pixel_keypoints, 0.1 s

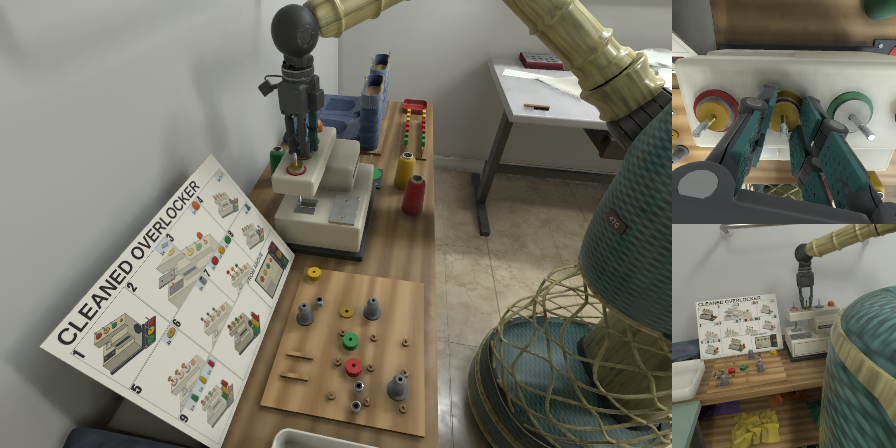R -74 -178 804, 0 75 66, 45 -59 67, 23. Base. Camera 617, 0 -75 -66

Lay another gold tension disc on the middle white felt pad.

R463302501460390494473373507 B500500500
